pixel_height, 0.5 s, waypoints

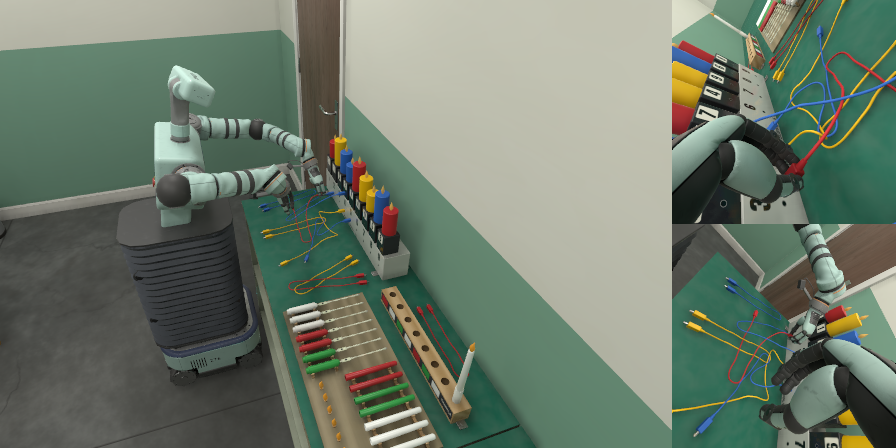R -160 839 1200, 20 98 -2, 11 0 99, 21, tips 13 22 105, 20 56 105, 5 56 105. L -66 981 1521, 20 98 10, -49 1 87, 7, tips 12 -30 104, 20 -49 105, 6 -50 105. Base. Camera 1076, 0 60 80, 100 0 0

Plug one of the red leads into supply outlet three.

R288208238t500500500i500500500m501500500 L325200053501521500493t501488496i499505498m499506498
